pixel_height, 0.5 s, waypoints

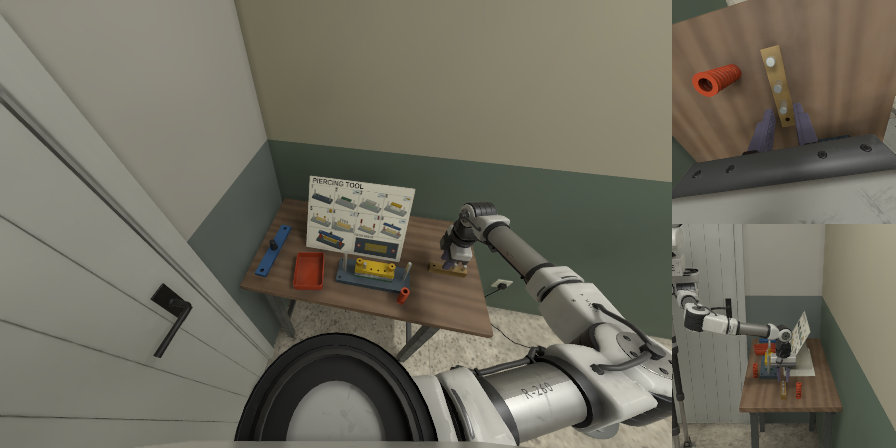R 361 647 403, 0 100 0, -19 0 -98, 27. Base. Head 0 49. Camera 708, 0 75 66, 100 0 0

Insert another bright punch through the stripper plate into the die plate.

R444262050500500500473 B500501501
